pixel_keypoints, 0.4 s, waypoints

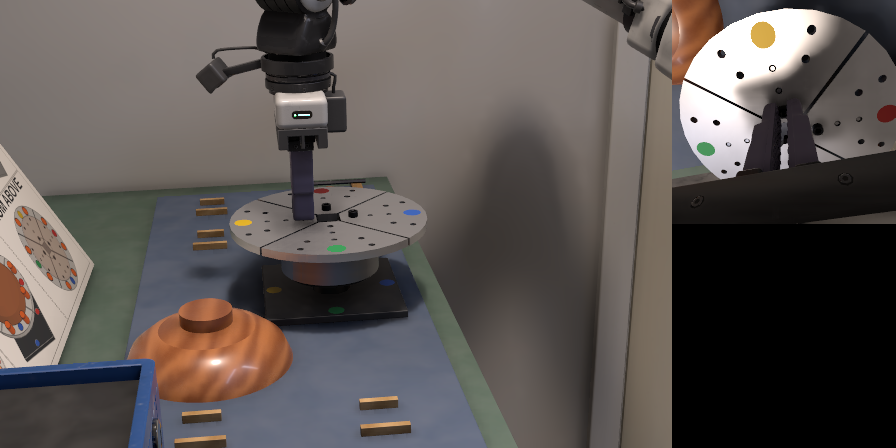R -33 -19 1021, 3 94 34, -9 -34 94, 8. Camera 446, -3 -94 -35

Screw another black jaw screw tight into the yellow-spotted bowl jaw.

R462293500459472507474465494
